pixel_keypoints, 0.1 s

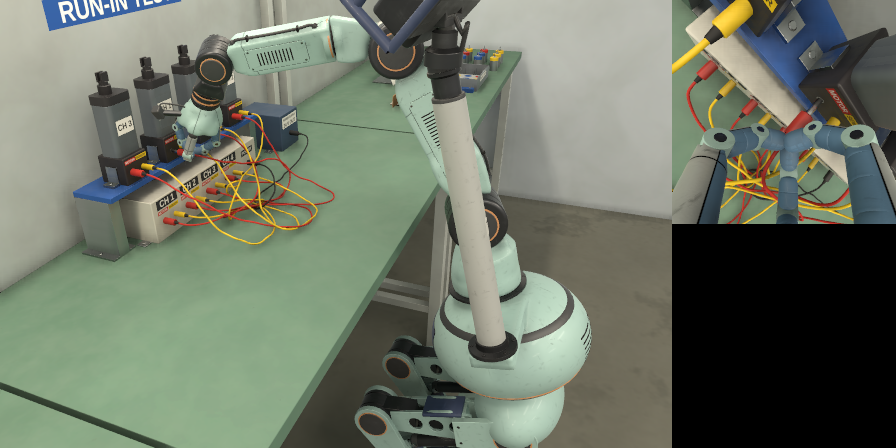R -324 -154 1281, -36 65 67, 13 -68 73, 0, tips 0 -6 134, 8 4 129, -4 8 135. Base. Camera 631, -3 -88 -48

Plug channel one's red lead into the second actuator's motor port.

R364335502350399503352391502t500512491i494497496m514486486 B500500500
